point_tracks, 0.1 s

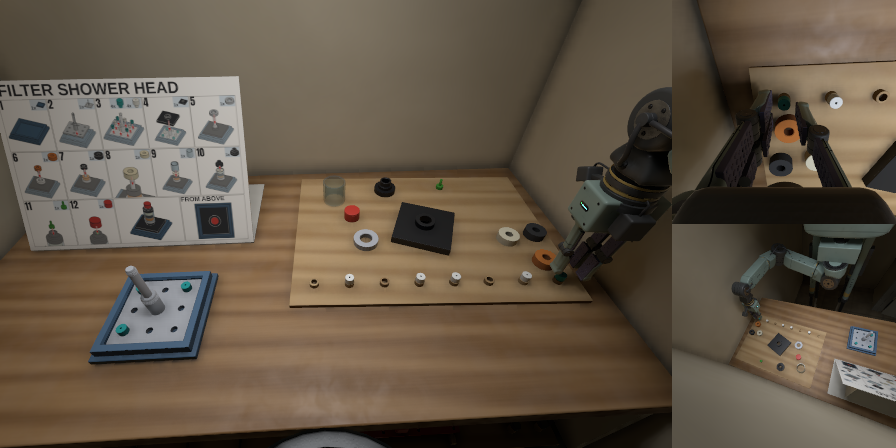R 383 64 524, 0 73 69, -100 -2 2, 24. Base. Head -3 43. Camera 464, 0 -73 -69
0: (614.0, 205.8, 0.442)
1: (584.2, 262.5, 0.524)
2: (556.5, 261.9, 0.525)
base: (0.000, 0.000, 0.000)
head: (-0.050, 0.759)

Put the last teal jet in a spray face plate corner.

0: (612.3, 208.1, 0.445)
1: (582.9, 264.0, 0.527)
2: (555.4, 263.5, 0.528)
